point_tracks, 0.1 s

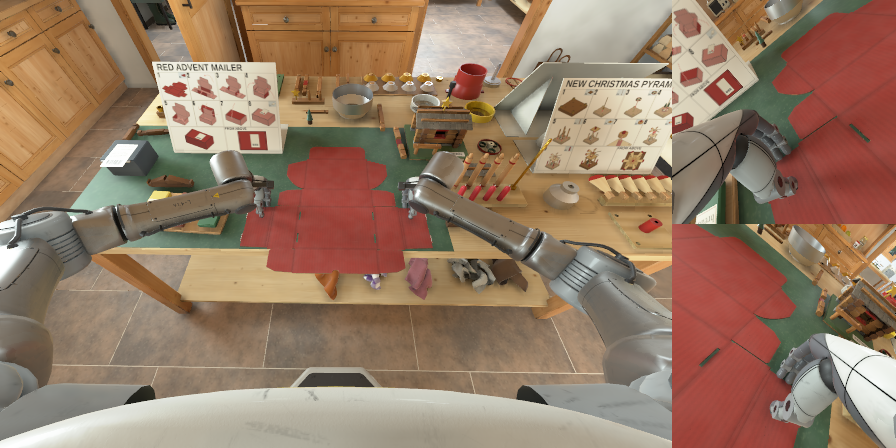R 232 -46 826, 0 73 68, 1 -68 73, 34, tips 14 25 134, 25 76 135, 6 76 135, -11 77 131. L -230 -50 830, 0 73 68, -1 68 -73, 34, tips 14 -26 134, 25 -76 135, 6 -76 136, -11 -77 131. Base. Head 0 54. Camera 1428, 0 -58 -82
0: (416.2, 176.3, 0.744)
1: (409.8, 214.2, 0.807)
2: (406.5, 203.2, 0.846)
3: (0.014, 0.025, 0.134)
4: (0.025, 0.076, 0.135)
5: (0.006, 0.076, 0.135)
6: (-0.011, 0.077, 0.131)
10: (254.9, 174.9, 0.748)
11: (260.9, 212.7, 0.810)
12: (264.5, 201.8, 0.850)
13: (0.014, -0.026, 0.134)
14: (0.025, -0.076, 0.135)
15: (0.006, -0.076, 0.136)
16: (-0.011, -0.077, 0.131)
base: (0.000, 0.000, 0.000)
head: (0.000, 0.949)

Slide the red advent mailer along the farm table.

0: (417.6, 182.2, 0.732)
1: (411.0, 220.4, 0.793)
2: (407.6, 209.0, 0.834)
4: (0.024, 0.076, 0.135)
10: (253.6, 181.2, 0.736)
11: (259.6, 219.4, 0.797)
12: (263.4, 208.1, 0.837)
14: (0.024, -0.075, 0.136)
